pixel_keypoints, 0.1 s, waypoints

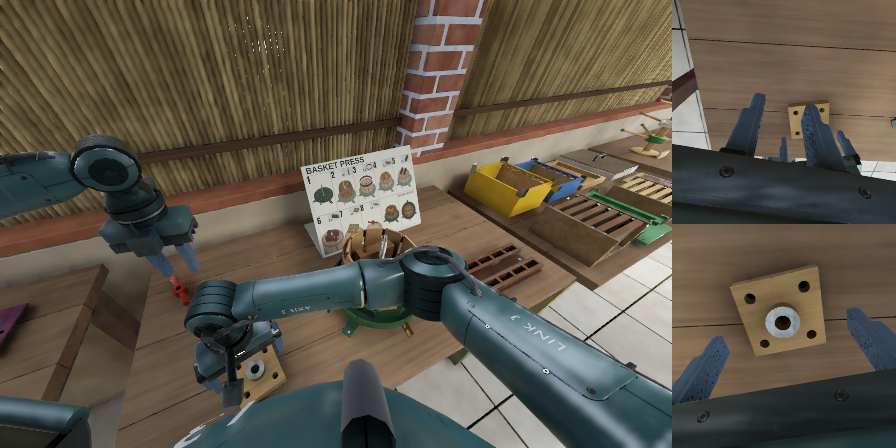R -169 275 439, -2 77 63, -82 35 -45, 110. L -296 81 425, 0 77 64, 97 -16 19, 35. Base. Camera 571, 0 -77 -64

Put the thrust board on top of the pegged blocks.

R397666499444678499379740502 L310488499360558499328565500 B500500500
